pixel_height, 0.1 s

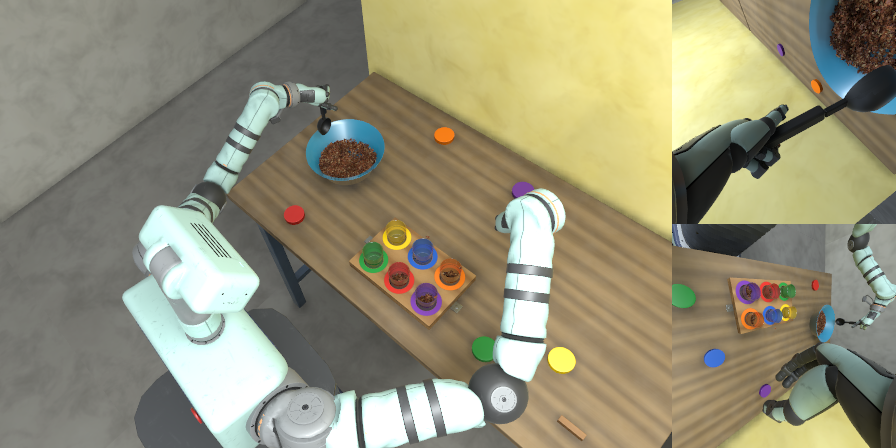R 247 964 578, 60 77 24, -74 41 52, 26, tips 13 20 104, 17 59 105, 4 59 105. L -167 1049 1127, 32 37 87, -93 -3 36, 0, tips 55 -80 66, 19 -34 51, 4 -35 46. Base. Camera 1292, -11 83 54, 99 13 0

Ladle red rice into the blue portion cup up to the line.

R525230328500500500499t500500500m500500500 L331085242t499500501i501498497m500496498 B500500500
